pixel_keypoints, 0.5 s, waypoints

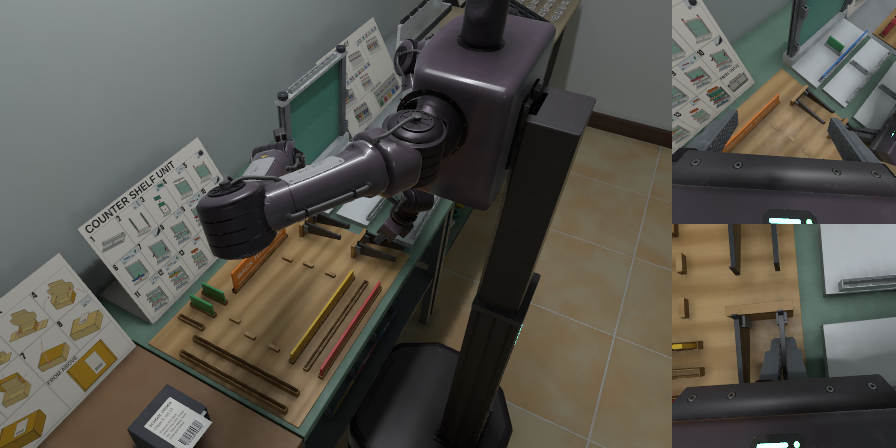R 122 41 1538, -39 50 77, 50 -59 63, 6. L -115 -88 1301, -10 10 99, 99 -11 11, 110. Base. Camera 1137, 0 -72 -69

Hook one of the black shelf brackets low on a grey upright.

R563459475540497477543492474 L451428500 B500500500
